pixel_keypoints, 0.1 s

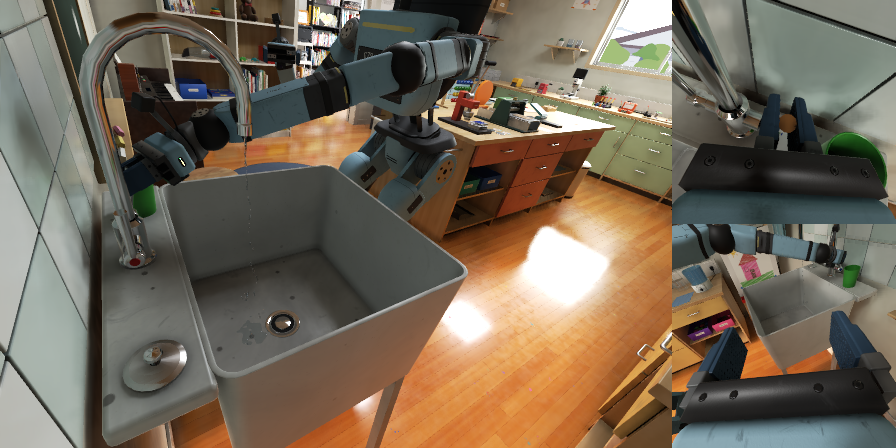R -178 -551 1021, 17 61 -78, -98 0 -21, 94. L -353 -70 515, -65 63 -43, -74 -39 55, 13. Camera 682, 12 -83 -54

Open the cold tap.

L350380500282427515295445484
